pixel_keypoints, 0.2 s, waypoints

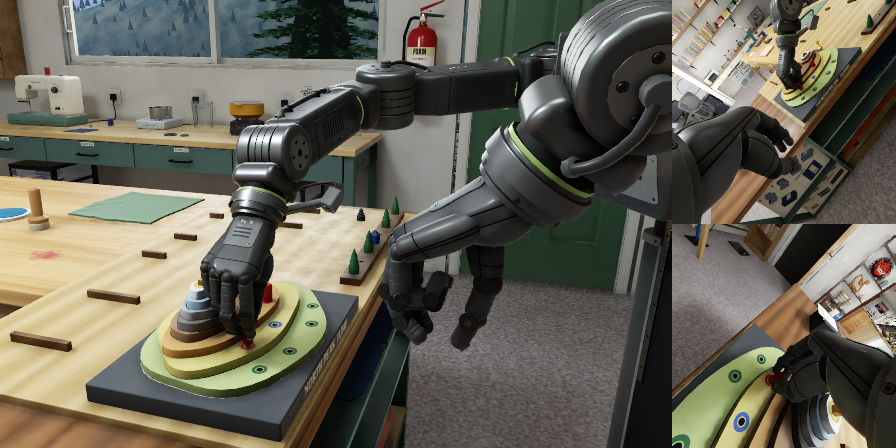R -98 111 605, -5 96 28, -29 26 -92, 5, tips 11 29 104, 20 47 105, 5 46 106, -9 34 52, -18 33 47. L 73 73 384, -1 96 30, 86 16 -49, 15, tips 13 -25 105, 20 -54 105, 6 -53 106, -8 -34 56, -18 -33 50. Base. Camera 366, 1 -96 -30

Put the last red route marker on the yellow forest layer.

R412498503415648499407659507t501503499i500498499m500499500r500500500l500500500 L615401500624662503582646497t500500500i500501500m500500500r500500500l500500500 B500500500
